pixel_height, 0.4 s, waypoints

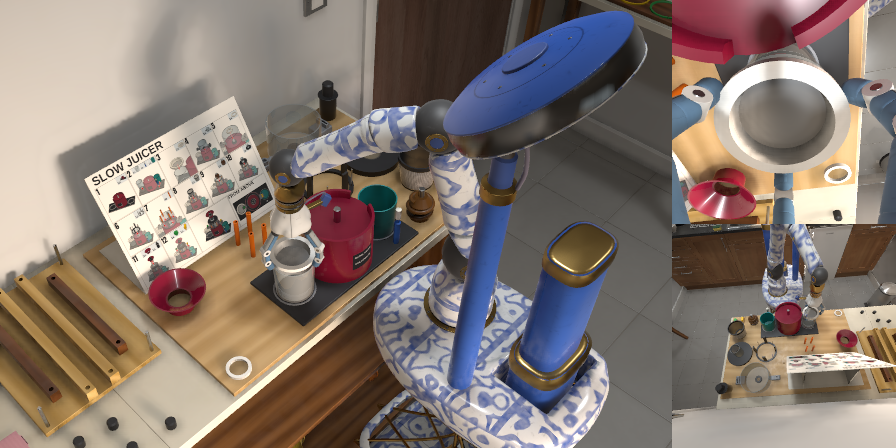R -92 1289 1166, 0 100 0, 9 0 -100, 97, tips 0 -58 147, 49 27 147, -48 28 147. Base. Camera 1433, 0 72 70, 100 0 0

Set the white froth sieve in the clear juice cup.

R292257126500500500485t500509500i488494500m512494500
